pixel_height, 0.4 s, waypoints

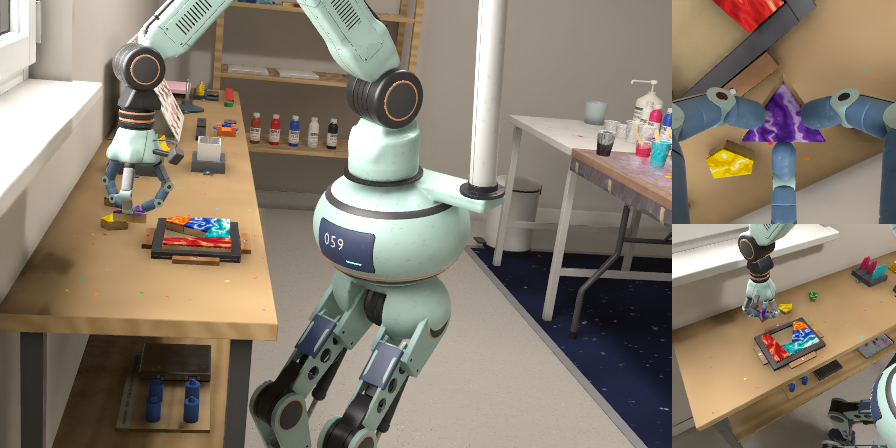R -314 433 1454, 0 100 -1, -87 -1 -50, 28, tips 0 -23 133, 19 10 133, -19 11 132. Base. Camera 499, 3 28 96, 100 -10 0

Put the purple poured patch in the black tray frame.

R153207066498580498485t500502498i496498498m504498498
